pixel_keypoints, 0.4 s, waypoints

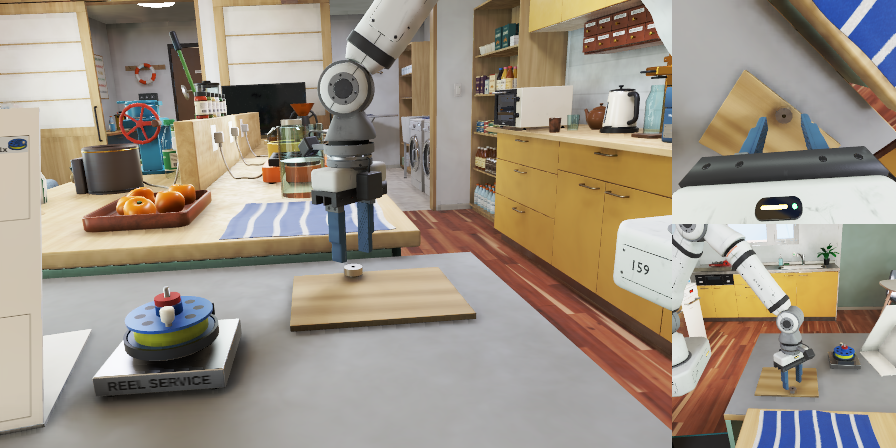R 24 35 701, 4 97 24, 67 -21 71, 48. Base. Camera 255, -5 -97 -24

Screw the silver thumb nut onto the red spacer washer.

R513436510502566515528550505 B500500500
